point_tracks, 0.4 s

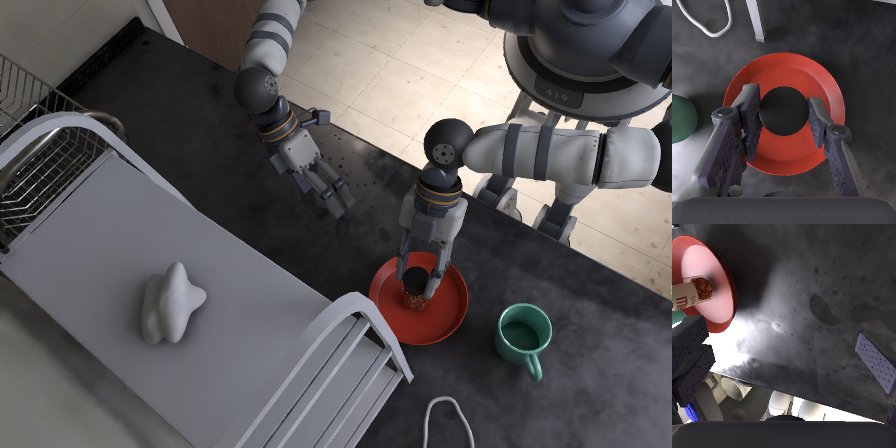R -19 -43 974, 45 70 56, -52 -30 80, 120. L 128 81 875, -10 81 57, -88 -34 33, 41. Camera 1709, -14 -47 -87
0: (290.1, 145.4, 0.907)
1: (345.4, 210.0, 0.918)
2: (305.1, 188.5, 1.030)
10: (431.8, 211.6, 0.807)
11: (398.5, 267.4, 0.885)
12: (434.6, 281.9, 0.865)

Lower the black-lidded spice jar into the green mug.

0: (290.1, 145.7, 0.907)
1: (345.4, 210.2, 0.918)
2: (305.1, 188.6, 1.030)
10: (432.4, 207.4, 0.795)
11: (401.6, 265.5, 0.872)
12: (431.8, 277.6, 0.856)
